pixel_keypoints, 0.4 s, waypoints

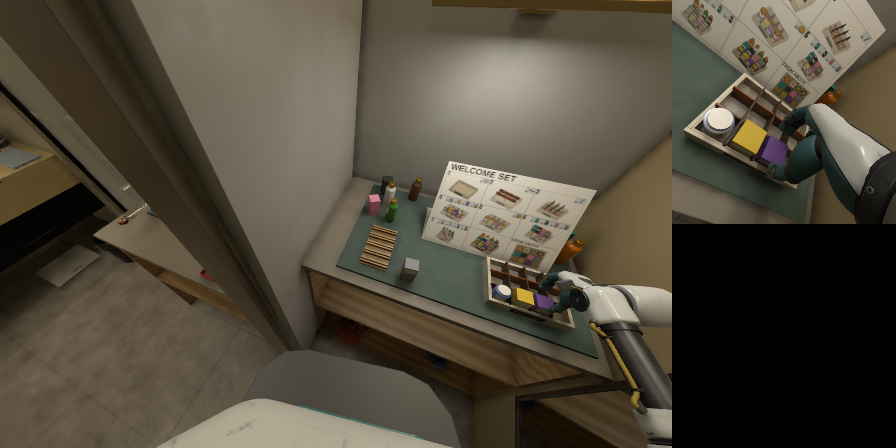R 607 210 638, 1 67 74, 38 -69 62, 55, tips 15 12 124, 24 82 125, 6 82 126, -10 40 66, -22 39 60. Base. Camera 717, 0 -66 -75

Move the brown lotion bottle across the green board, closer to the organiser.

R716488489687547489689521484t500499500i500500500m500500500r500500500l500500500
